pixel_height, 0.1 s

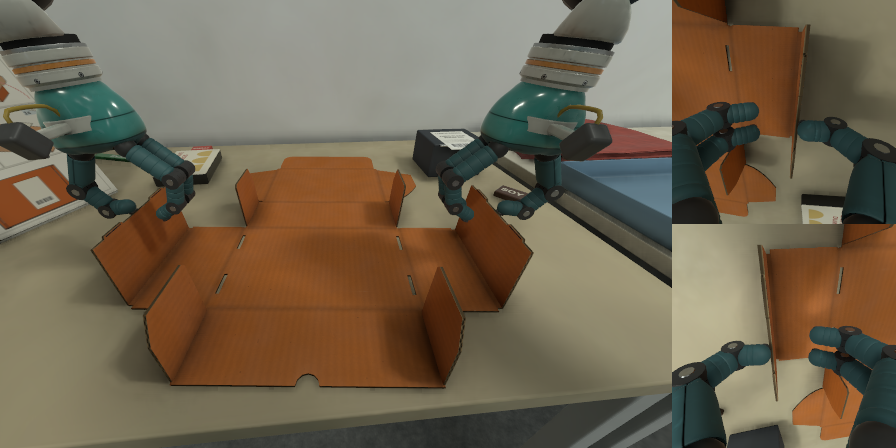R 182 183 277, -12 99 0, -99 -12 0, 33, tips 0 -20 123, 12 30 131, -12 30 131. L -230 183 279, 12 99 0, -99 12 2, 33, tips 0 20 123, 12 -29 131, -12 -29 131. Base. Head 0 35. Camera 258, 0 57 82, 100 0 0

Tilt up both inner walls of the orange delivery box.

R477218074500500501504t500495507i500500499m500500499 L154217074500500499504t500505507i500500500m500500500 B500500500
